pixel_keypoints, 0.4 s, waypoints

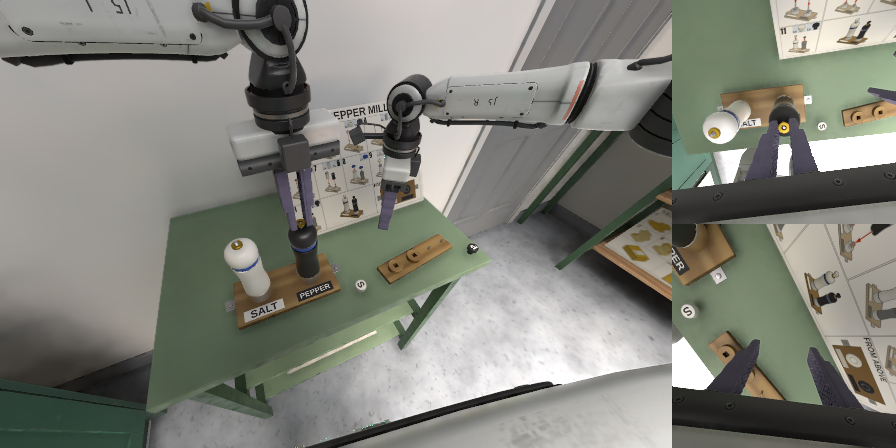R 122 -27 556, 0 69 72, 23 -70 67, 72. L -63 -8 387, 0 69 72, 91 -30 28, 16. Base. Camera 469, 0 -69 -72

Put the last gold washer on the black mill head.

R557420500 L454406518472493512456500517 B500500500
